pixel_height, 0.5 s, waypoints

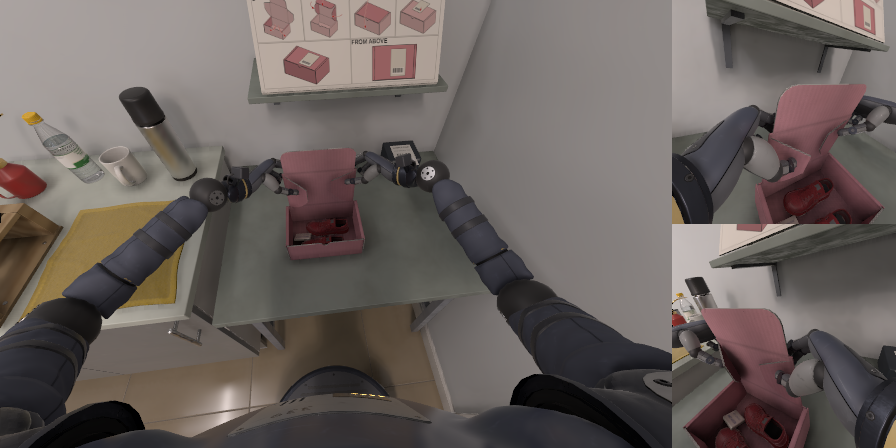R 32 486 506, -78 62 -6, -27 -24 93, 2, tips 15 41 122, 24 60 124, 6 56 123, -11 43 56, -22 42 51. L -109 486 489, 76 63 13, -3 23 -97, 31, tips 14 -23 124, 23 -69 125, 6 -68 125, -10 -41 61, -22 -40 55. Base. Head -3 54. Camera 671, 0 81 59, 100 0 0

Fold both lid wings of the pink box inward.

R346178184500500500498t500512495i498490496m500495498r500500500l500500500 L294183186500500500518t503511499i501493500m500491500r500500504l501500503 B500500500 E499500
